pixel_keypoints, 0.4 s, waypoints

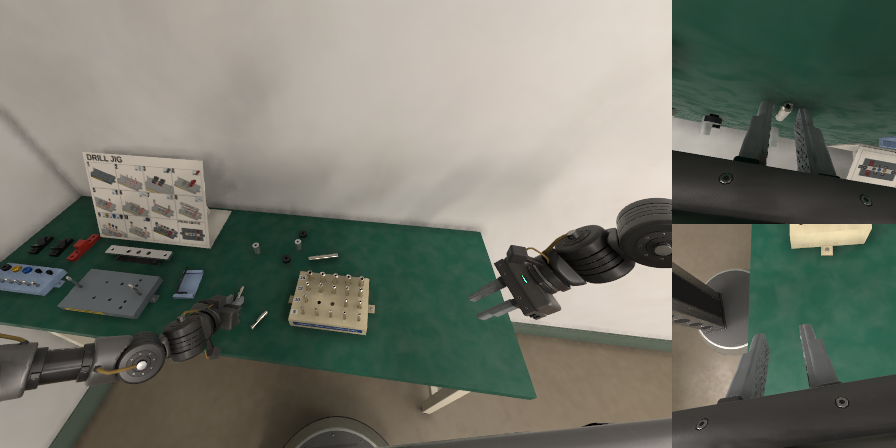R 305 173 544, -57 59 57, -7 -73 68, 30. L -297 224 759, 12 -9 99, -99 -12 11, 22. Base. Camera 725, 0 -68 -73

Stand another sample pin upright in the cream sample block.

R699580499 L376639504396611502403612505 B500500500
